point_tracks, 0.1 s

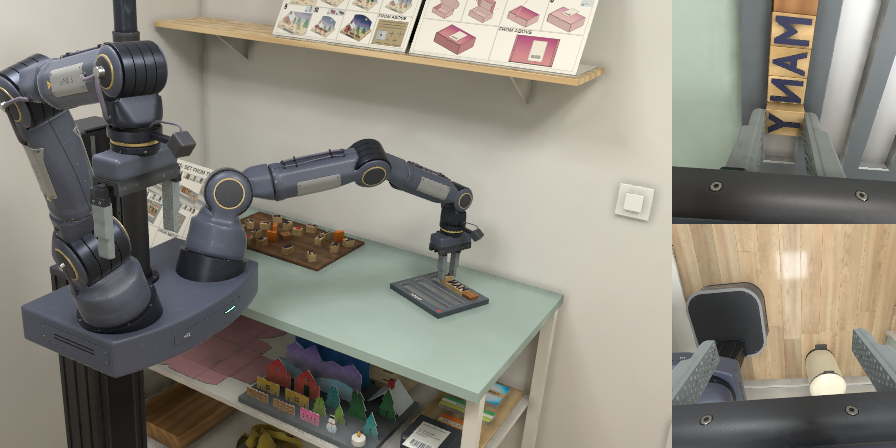R -266 14 1016, -5 93 36, -51 29 -81, 110. L 304 136 2046, -5 93 36, -83 16 -53, 29. Base. Camera 892, 5 -93 -36
0: (134.9, 148.1, 0.973)
1: (171.9, 220.0, 1.069)
2: (102.9, 248.9, 0.964)
10: (450.7, 231.9, 2.003)
11: (439.4, 274.4, 2.033)
12: (452.8, 270.9, 2.059)
base: (0.000, 0.000, 0.000)

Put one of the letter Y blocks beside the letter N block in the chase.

0: (134.8, 148.2, 0.973)
1: (171.9, 220.1, 1.069)
2: (102.8, 249.0, 0.963)
10: (450.5, 235.3, 2.006)
11: (440.3, 277.4, 2.038)
12: (451.6, 274.4, 2.060)
